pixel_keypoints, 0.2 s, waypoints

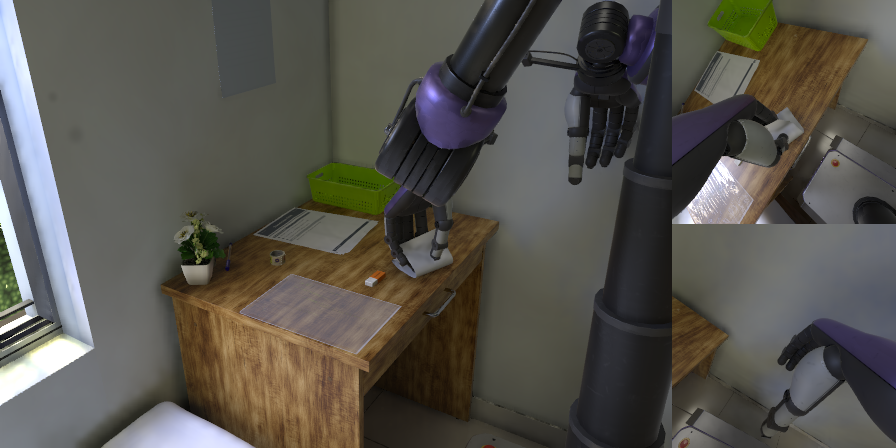R 557 -143 1330, 3 91 41, 52 -37 77, 118, tips 16 -21 214, 37 123 219, 7 123 219, -22 124 213, -48 128 191. L 250 82 1394, 27 96 6, 47 -8 -88, 0, tips 35 -109 198, 37 -124 219, 7 -123 219, -22 -124 213, -48 -128 191. Camera 1445, -2 -91 -41

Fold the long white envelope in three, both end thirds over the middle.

R749328500735419500746393500t500500500i500501500m500500500l500500500 L589481505606552500601552500t501501501i500502500m500500500r500499500l500500500
